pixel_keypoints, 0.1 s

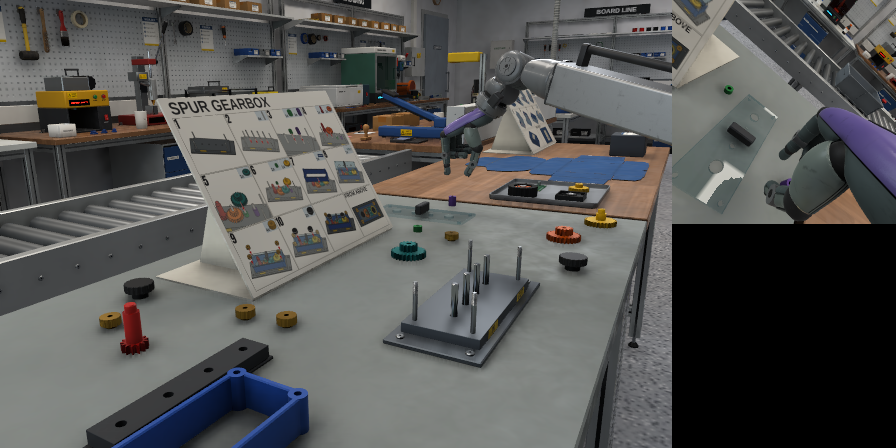R 260 -116 1190, 2 97 24, -85 -11 52, 13, tips 15 25 122, 15 70 123, 6 37 86, -8 31 78, -18 32 70. Base. Camera 1137, -2 -97 -25

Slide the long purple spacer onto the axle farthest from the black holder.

R619344540626426539609425541t500500500i500500500m500500500r500500499l500500501 B500500500
